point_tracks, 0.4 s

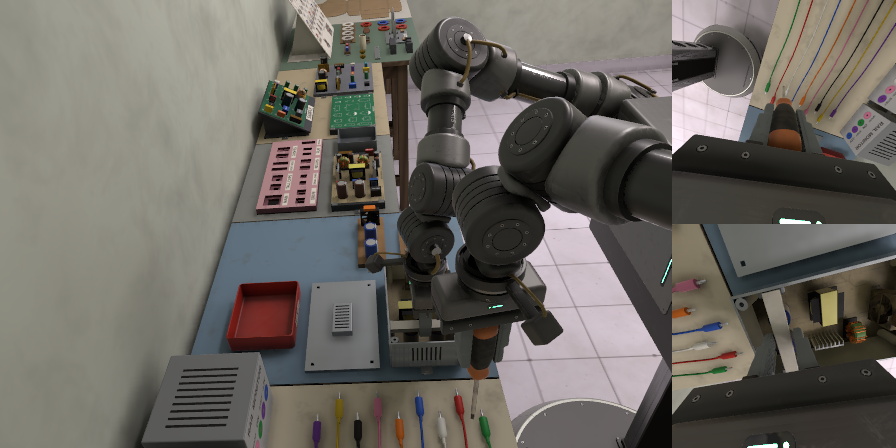R 159 177 912, 10 79 61, 3 -62 79, 27. L 173 155 609, 10 79 61, -99 16 -5, 29. Camera 782, -10 -79 -61
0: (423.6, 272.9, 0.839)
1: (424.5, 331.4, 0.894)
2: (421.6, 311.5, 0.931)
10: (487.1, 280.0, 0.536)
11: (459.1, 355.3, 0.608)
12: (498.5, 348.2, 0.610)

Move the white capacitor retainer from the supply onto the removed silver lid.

0: (423.5, 272.0, 0.838)
1: (423.5, 324.8, 0.903)
2: (422.3, 316.2, 0.919)
10: (487.3, 279.6, 0.536)
11: (470.9, 352.9, 0.608)
12: (487.2, 350.0, 0.609)
